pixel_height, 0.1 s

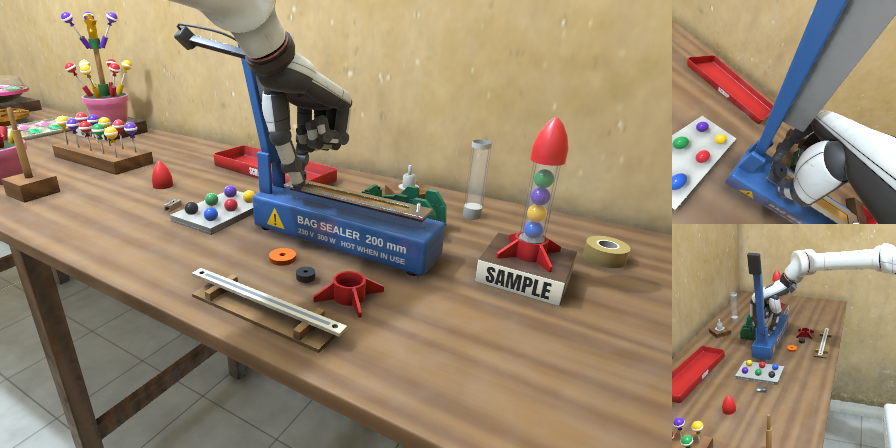R -58 241 717, 0 100 0, 54 0 84, 8, tips 6 43 176, 36 83 178, 8 63 100, -14 57 89, -30 58 80. Base. Camera 344, 0 42 91, 100 0 0

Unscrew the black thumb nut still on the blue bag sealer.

R299171102500500500508t515495500i487505500m500500500r500500500l500500500 B500500500
